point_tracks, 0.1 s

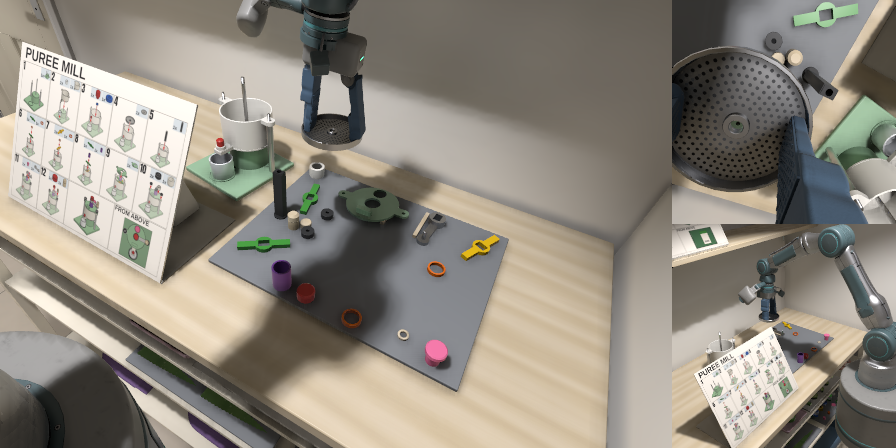R -37 -170 664, -15 70 70, -93 -34 14, 67. Base. Camera 546, 6 -73 -68
0: (321.7, 49.2, 0.580)
1: (337.1, 129.2, 0.658)
2: (289.4, 113.7, 0.670)
base: (0.000, 0.000, 0.000)

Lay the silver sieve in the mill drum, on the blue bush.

0: (299.0, 30.9, 0.600)
1: (317.2, 110.6, 0.678)
2: (268.7, 96.2, 0.688)
